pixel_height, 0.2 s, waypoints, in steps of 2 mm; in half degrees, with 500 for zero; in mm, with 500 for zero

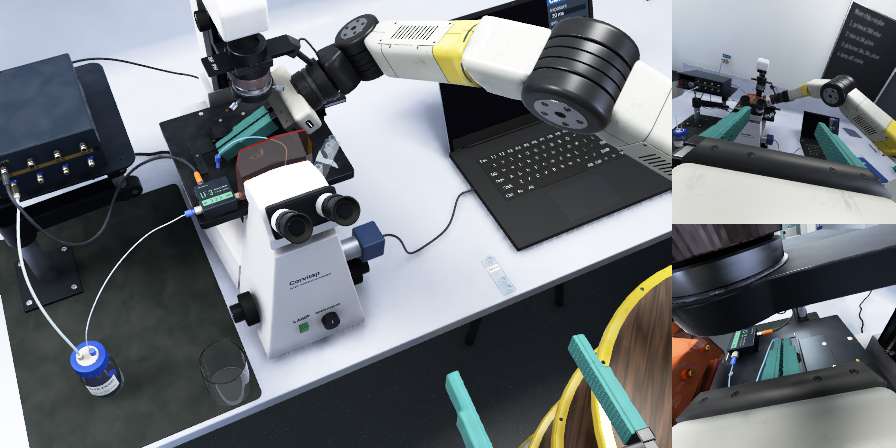R -167 794 715, -82 44 -37, -42 0 91, 2. L 166 578 254, -28 9 96, 96 -4 28, 110. Camera 1791, 0 81 58, 100 0 0

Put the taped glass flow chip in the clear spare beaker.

R232144499503494493504 L519369606500500500500
